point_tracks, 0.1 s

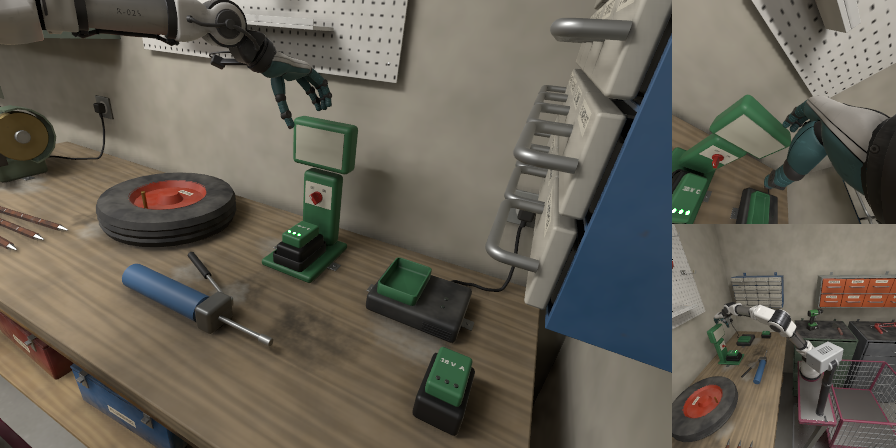R -67 -242 815, 37 83 42, 61 -56 57, 83, tips 15 -2 124, 21 96 126, 4 96 125, -13 96 122. Camera 549, 7 -88 -47
0: (280.9, 56.2, 0.764)
1: (288.5, 121.6, 0.786)
2: (319.3, 103.3, 0.844)
3: (0.015, -0.002, 0.124)
4: (0.021, 0.096, 0.126)
5: (0.004, 0.096, 0.125)
6: (-0.013, 0.096, 0.122)

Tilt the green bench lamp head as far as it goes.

0: (289.7, 57.1, 0.797)
1: (302.0, 118.8, 0.814)
2: (325.5, 101.3, 0.881)
3: (0.015, -0.003, 0.124)
